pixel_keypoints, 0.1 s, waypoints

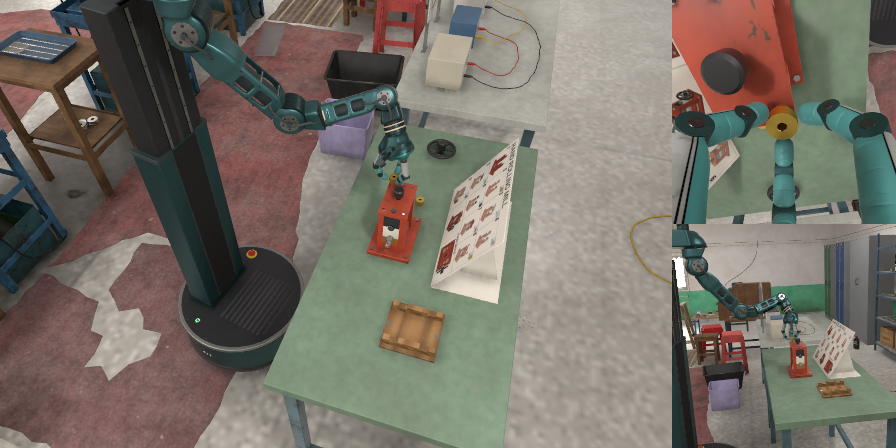R 170 -142 1486, 2 66 75, -47 -66 58, 31, tips 0 -24 152, 20 12 152, -21 12 152. Base. Camera 1233, -2 -66 -75

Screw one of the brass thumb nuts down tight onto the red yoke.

R559380500563431505550424494t500502501i499500501m501499501 B499500501
